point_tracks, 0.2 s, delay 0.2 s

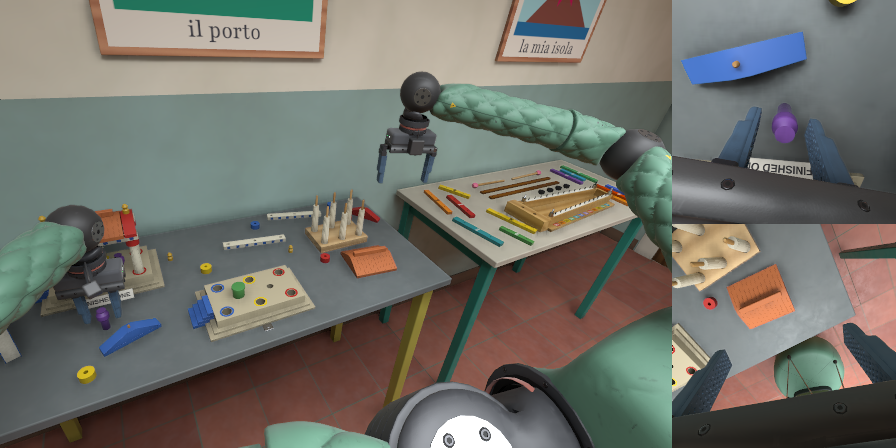R 169 -118 943, -9 84 53, 97 -4 23, 110. L -483 185 769, -10 84 53, -92 13 -37, 44. Camera 651, 9 -84 -53
0: (411.2, 130.2, 0.880)
1: (377.5, 176.6, 0.928)
2: (425.2, 176.1, 0.958)
10: (86.6, 267.4, 0.706)
11: (83.3, 316.0, 0.758)
12: (119.0, 309.3, 0.781)

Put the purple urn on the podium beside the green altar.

0: (411.3, 130.2, 0.880)
1: (377.5, 176.5, 0.928)
2: (425.2, 176.1, 0.958)
10: (86.9, 267.4, 0.706)
11: (96.2, 313.8, 0.766)
12: (107.3, 311.7, 0.773)
